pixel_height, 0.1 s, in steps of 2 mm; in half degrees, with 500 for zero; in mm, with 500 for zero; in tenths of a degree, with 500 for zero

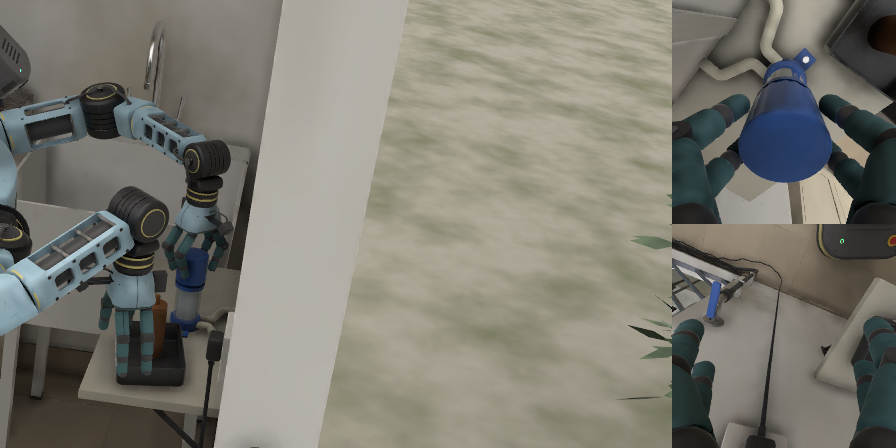R -178 867 1389, 0 100 0, -40 0 92, 112, tips 19 -66 131, 19 66 131, -19 66 131, -19 -66 131. L -117 927 1805, 0 100 1, -72 1 -70, 49, tips 19 33 130, 19 -32 131, -19 -32 130, -19 33 131. Base. Camera 1913, 7 40 91, 98 -17 0

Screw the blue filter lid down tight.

R124343523t500500500i500500500m500500500r500500500 L192263493500434500501t500500500i500499500m500500500r500499500 B500500500
